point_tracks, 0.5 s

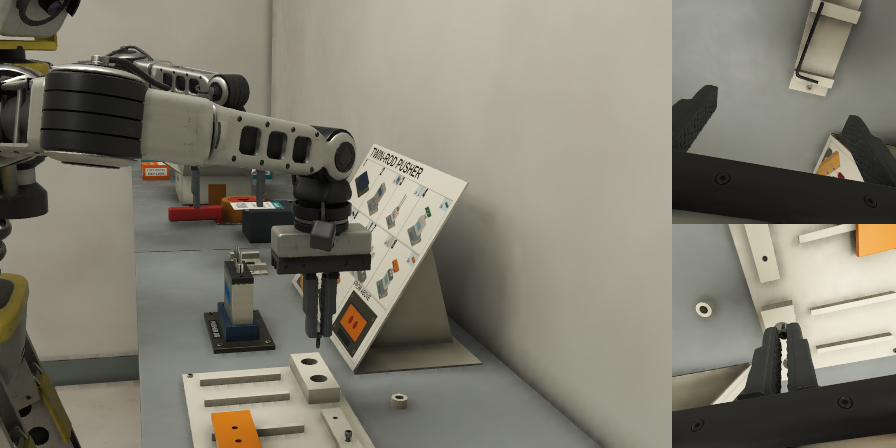R -21 123 936, -3 97 22, -97 3 -26, 7. L -206 -44 1488, -3 97 22, 97 -3 26, 110. Base. Camera 436, 3 -97 -22
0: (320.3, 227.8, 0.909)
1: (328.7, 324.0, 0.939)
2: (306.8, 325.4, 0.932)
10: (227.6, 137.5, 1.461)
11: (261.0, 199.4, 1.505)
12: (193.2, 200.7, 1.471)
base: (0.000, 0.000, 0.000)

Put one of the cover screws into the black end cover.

0: (282.1, 163.6, 1.008)
1: (290.0, 252.5, 1.038)
2: (271.0, 253.2, 1.031)
10: (227.6, 137.8, 1.461)
11: (260.9, 199.7, 1.505)
12: (193.2, 201.0, 1.471)
